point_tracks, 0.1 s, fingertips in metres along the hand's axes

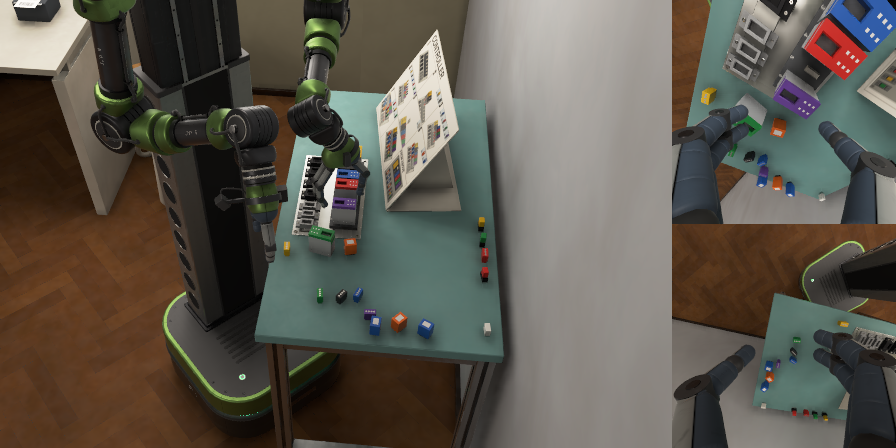R -135 31 1385, -1 68 73, -24 -71 66, 64, tips 0 -41 145, 12 40 146, -12 40 146. L 13 -70 1690, 1 80 61, 92 -24 29, 78, tips 0 48 146, 12 -47 146, -12 -47 147. Base. Camera 1303, 1 -68 -73
0: (261.2, 194.8, 1.297)
1: (269.3, 255.0, 1.357)
2: (261.8, 223.4, 1.412)
3 thumb: (0.000, -0.041, 0.145)
4 index: (0.012, 0.040, 0.146)
5 middle: (-0.012, 0.040, 0.146)
10: (339.9, 149.9, 1.617)
11: (359.3, 188.7, 1.704)
12: (321.2, 198.2, 1.676)
13 thumb: (0.000, 0.048, 0.146)
14 index: (0.012, -0.047, 0.146)
15 middle: (-0.012, -0.047, 0.147)
base: (0.000, 0.000, 0.000)

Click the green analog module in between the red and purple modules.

0: (261.1, 195.0, 1.297)
1: (269.2, 255.1, 1.357)
2: (261.8, 223.6, 1.412)
10: (334.4, 151.1, 1.607)
11: (350.4, 187.3, 1.705)
12: (322.2, 204.8, 1.648)
